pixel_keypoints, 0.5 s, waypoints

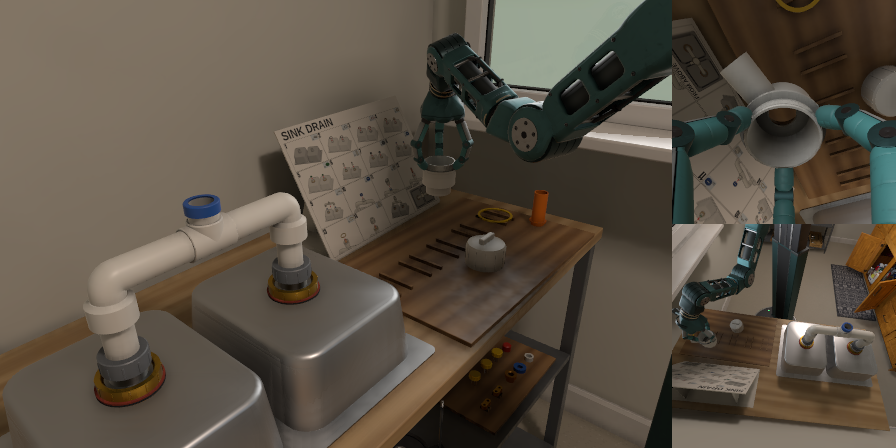R 229 -142 1157, 4 90 43, -11 44 -89, 62, tips 0 -38 152, 34 19 153, -35 20 153. Base. Camera 553, -4 -90 -43

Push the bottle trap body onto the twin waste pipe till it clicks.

R562280344554369348570383354t500533487i460477476m541476476 B500500500
